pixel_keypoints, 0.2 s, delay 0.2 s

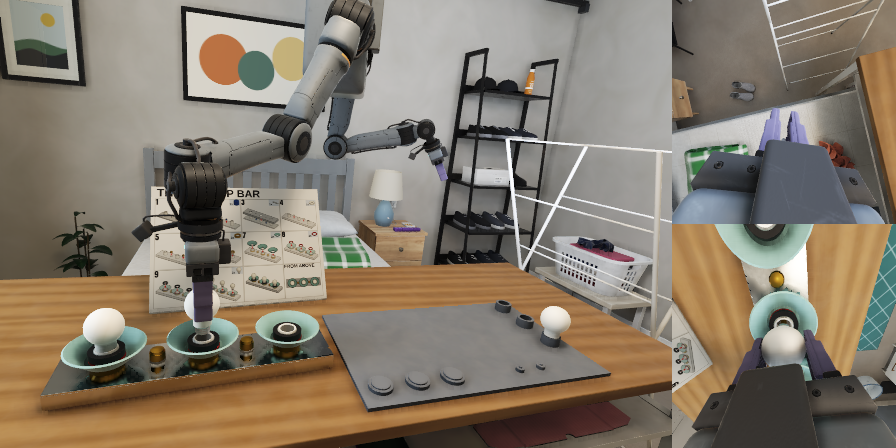R -230 139 653, -7 96 26, 36 27 -90, 55. L 439 -194 1553, 42 85 32, -13 40 -91, 14. Base. Camera 446, 8 -96 -26

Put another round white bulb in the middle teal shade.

R364525502366610498367639505 L596388500 B500500500
